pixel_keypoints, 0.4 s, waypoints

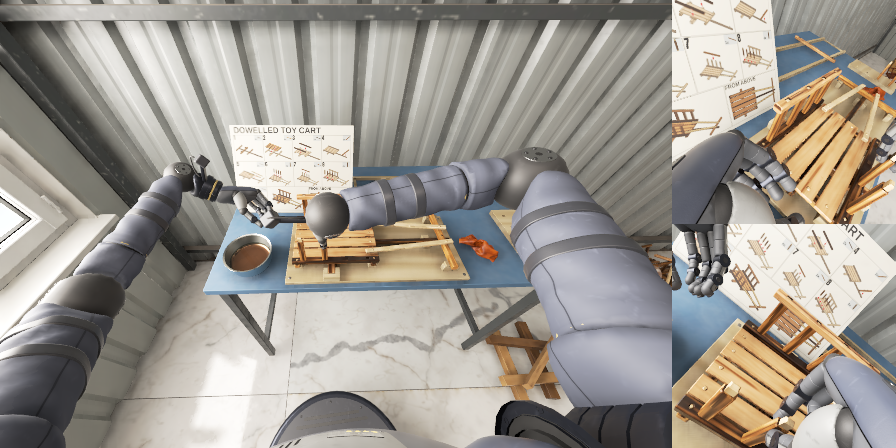R -31 44 572, 0 69 73, -3 -73 69, 0, tips 16 36 124, 16 57 125, 7 45 62, -10 43 56, -22 42 51. L -198 -12 624, 59 81 6, -57 46 -68, 20, tips 15 -29 124, 21 -64 126, 4 -64 125, -12 -65 122, -28 -67 110. Base. Camera 584, 0 -69 -73

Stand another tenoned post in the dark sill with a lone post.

R485472499487531495487518504t500496500i500504500m500500500r500500500l500500500 L402440500422498495435487504t500501501i500500500m500500500l500500500 B500500500
